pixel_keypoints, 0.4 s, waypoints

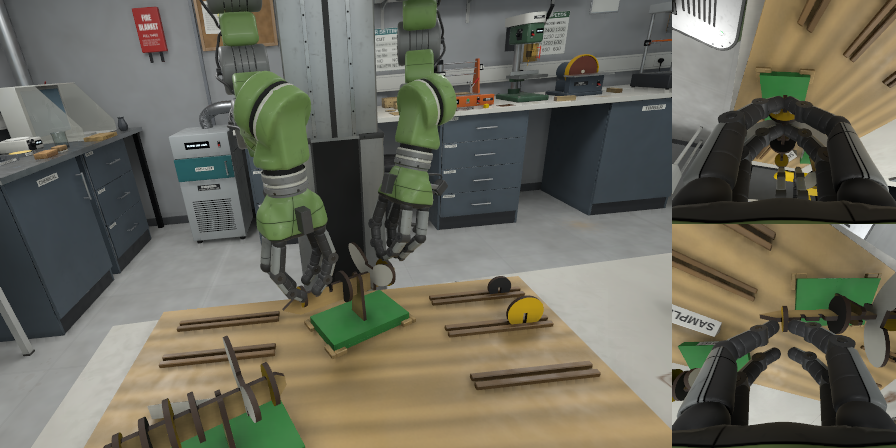R -49 90 569, 11 91 40, 86 -29 42, 8, tips 19 -12 147, 18 12 147, -18 12 146, -18 -12 147. L 97 49 665, -18 96 23, 50 29 -81, 0, tips 18 6 146, 18 -7 146, -18 -7 146, -18 6 146. Base. Camera 442, -8 -92 -39

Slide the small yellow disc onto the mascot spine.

R455477501461592503473585497t500507500i500492500m500492500r500508500 L570440500t500497500i500504499m500504499r500497499 B500500500
